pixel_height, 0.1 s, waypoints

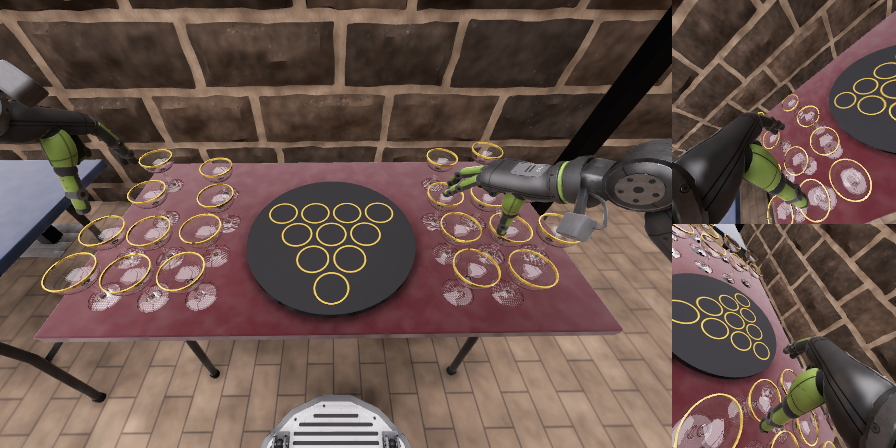R 265 350 352, -5 96 26, -68 -22 70, 96, tips 15 -12 123, 24 105 124, 6 106 125, -10 40 66, -21 39 60. L -357 255 322, 0 100 0, 0 0 -100, 96, tips 15 12 123, 24 -105 124, 6 -106 125, -10 -40 66, -21 -39 60. Base. Head 0 48. Camera 545, 0 74 67, 100 0 0

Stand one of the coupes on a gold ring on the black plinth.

R493234185474504496500t500500500i499500500m500500500r500500500l500500500 L106178291t500500500i499500500m500500500r500500500l500500500 B500500500 E498505
